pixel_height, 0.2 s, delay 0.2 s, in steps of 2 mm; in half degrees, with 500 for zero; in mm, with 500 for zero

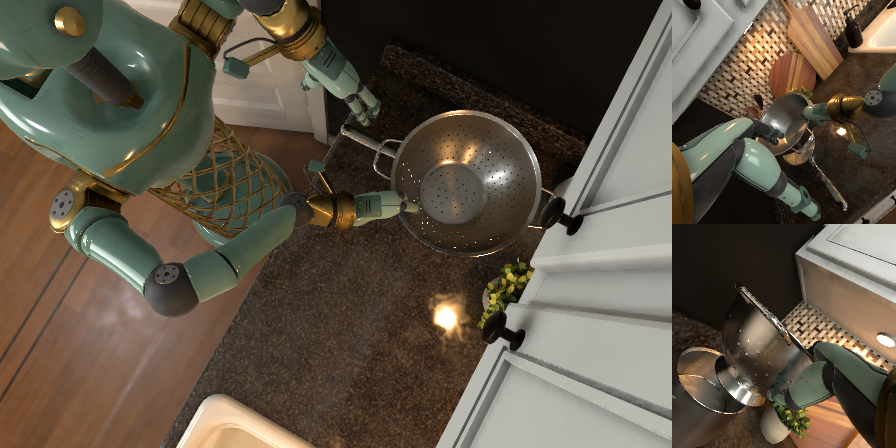R 116 807 128, 59 81 5, 81 -59 0, 0, tips 13 29 105, 17 40 105, 4 44 104. L -3 642 250, 0 100 0, -87 0 49, 81, tips 13 10 103, 18 -89 104, 3 -89 105. Camera 1922, -1 99 12, 100 1 0

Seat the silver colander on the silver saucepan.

R424194559502500499499t507517494i500495498m500495498 L335100640500500500500
